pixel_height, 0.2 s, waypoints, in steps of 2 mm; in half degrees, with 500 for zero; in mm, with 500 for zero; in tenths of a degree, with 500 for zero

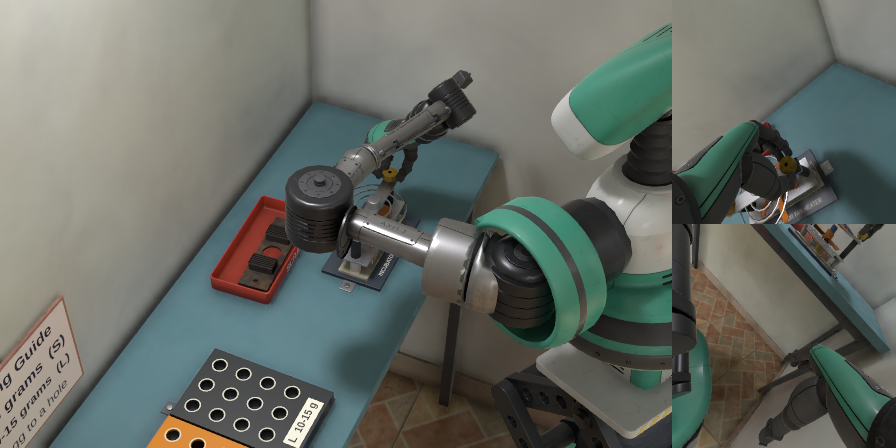R 466 1430 1321, 0 100 0, -99 0 17, 96, tips 15 -12 123, 21 106 124, 4 106 125, -12 107 122, -28 104 102. L 94 1204 1361, 0 100 0, 90 0 -44, 21, tips 14 -28 124, 24 -65 125, 6 -64 126, -10 -41 66, -21 -39 59. Base. Camera 2123, 0 70 71, 100 0 0

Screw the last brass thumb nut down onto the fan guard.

R586276346500501500500t500500500m500500500r500500500l500500500 L389171459499585500482t502482495i499508498m500506497r500500497l501500497 B500500500
